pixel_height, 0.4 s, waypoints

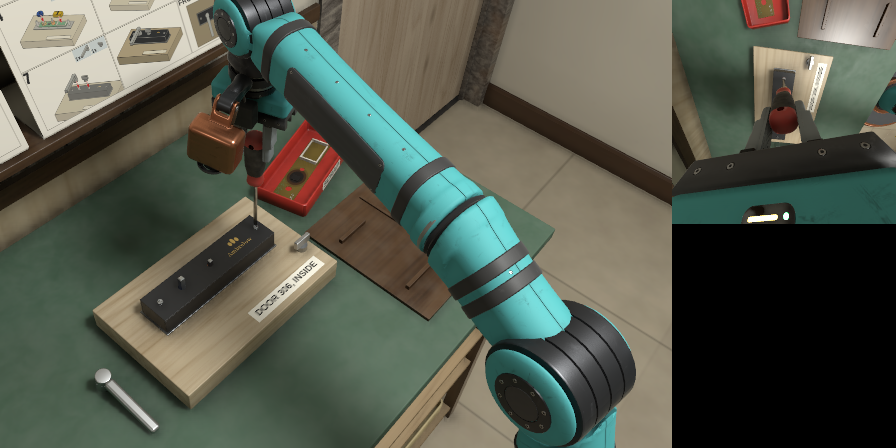R -64 724 773, -1 100 0, 94 1 -34, 31. Base. Camera 992, 6 75 66, 100 -8 0

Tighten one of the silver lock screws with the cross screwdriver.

R254151261500455499490
